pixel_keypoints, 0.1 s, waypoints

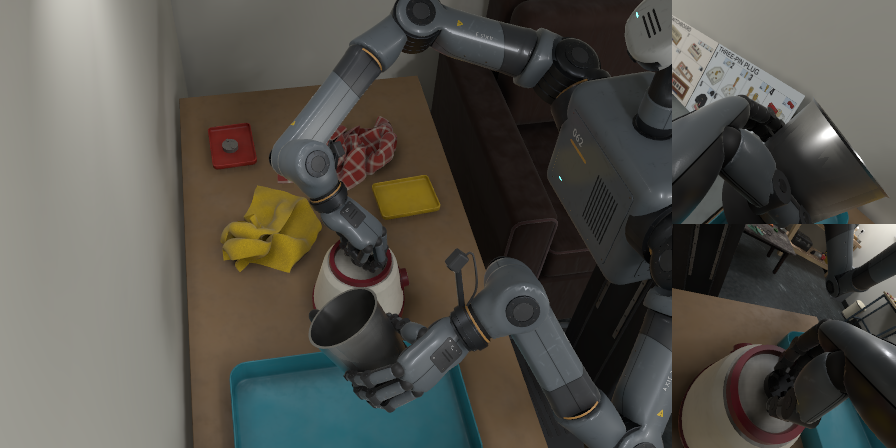R 45 56 1357, -3 63 77, 85 42 -31, 26, tips 16 24 124, 25 67 125, 6 65 124, -14 43 56. L 45 187 1055, -72 14 68, 41 -70 58, 90, tips 16 24 117, 27 -83 125, 6 -82 126, -16 -83 122. Camera 1241, 1 -64 -77

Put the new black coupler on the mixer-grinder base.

R528479505520536505529553504t505522494i499488497m500494498r500500500 L600695501544657497517740504t501477508i498526495m500516496r499506500
